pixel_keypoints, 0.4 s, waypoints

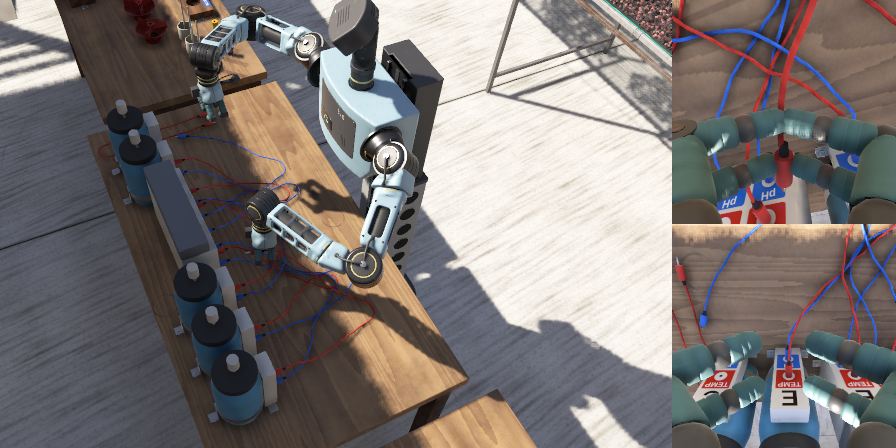R -368 -326 1950, -5 60 80, 45 73 -52, 26, tips 19 -21 109, 19 21 109, -19 21 109, -19 -21 109. L -201 85 1821, -7 60 79, 14 79 -59, 0, tips 19 5 107, 19 -5 107, -19 -11 107, -19 11 107. Base. Camera 1626, 5 -60 -80

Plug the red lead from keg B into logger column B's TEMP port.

R373291500373327501380345499t500500500i500501500m500500500r500500500 L401470538404512536401504535t500488489i500518481m500519482r500481483
